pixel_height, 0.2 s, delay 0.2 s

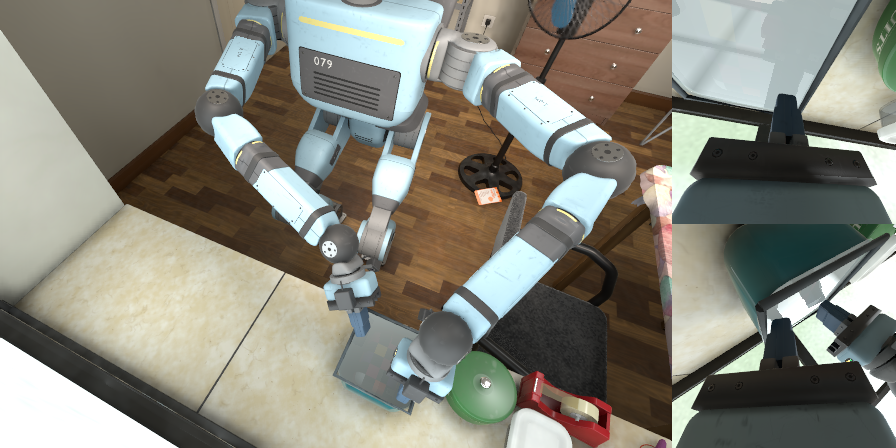R 71 669 253, 28 66 -70, 87 -49 -10, 0. L 144 674 140, -19 96 -22, 89 8 -45, 0. Camera 771, 2 80 61, 100 -3 0

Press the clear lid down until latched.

R355339111500500500500 L414360108501500501500
